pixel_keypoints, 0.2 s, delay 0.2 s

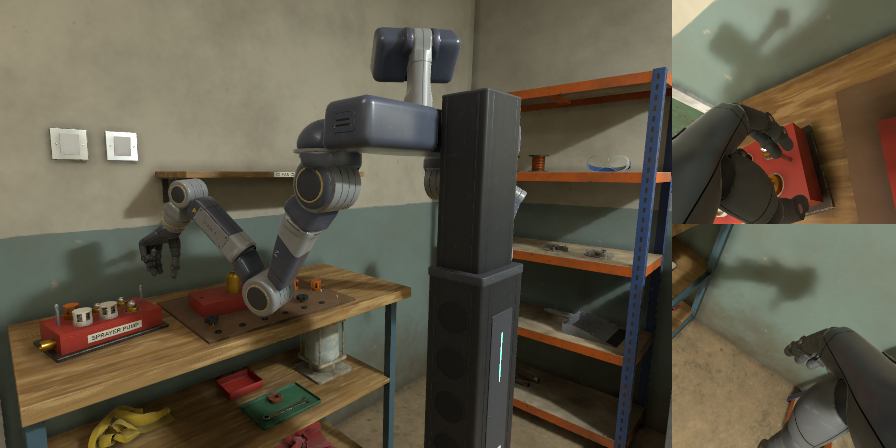R 531 94 1469, 0 99 13, -67 -10 74, 96, tips 15 -12 123, 21 106 124, 4 106 125, -13 107 122, -28 104 102. L -444 123 1017, -1 99 13, 89 7 -45, 46, tips 15 -16 125, 24 -77 125, 6 -78 126, -10 -41 64, -21 -39 58. Base. Camera 398, 0 -99 -13

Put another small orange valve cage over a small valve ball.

R641488500654539500625532500 L363498566372565560359559569t500500500i500500500m500500500r500501502l500500501 B500500500
